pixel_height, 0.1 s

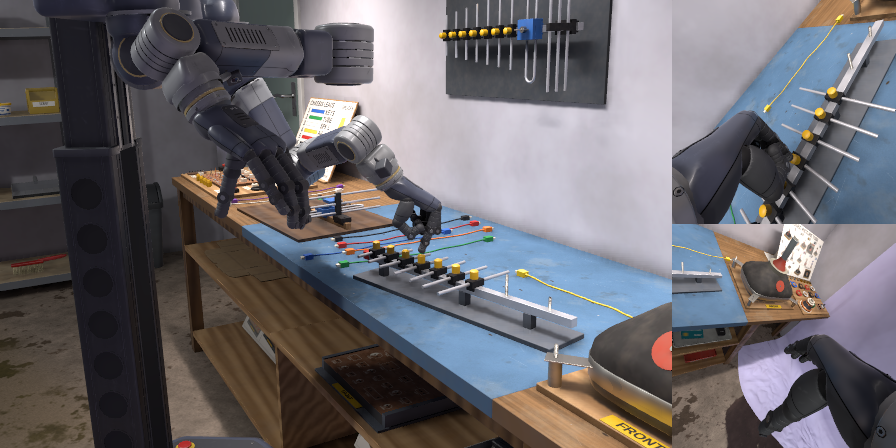R -101 189 821, 0 100 0, 91 1 -42, 96, tips 15 -12 123, 21 106 124, 4 106 125, -13 107 122, -28 104 102. L 149 358 1223, 0 100 0, -99 0 -12, 0, tips 21 -44 80, 17 -47 124, 6 -44 75, -10 -40 66, -22 -39 60. Base. Camera 452, -1 24 97, 100 4 0

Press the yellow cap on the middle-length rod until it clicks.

R259211264500500500500 L427243103500500500500t500499500i500498501m500500500r500500500l500500500 B500500500
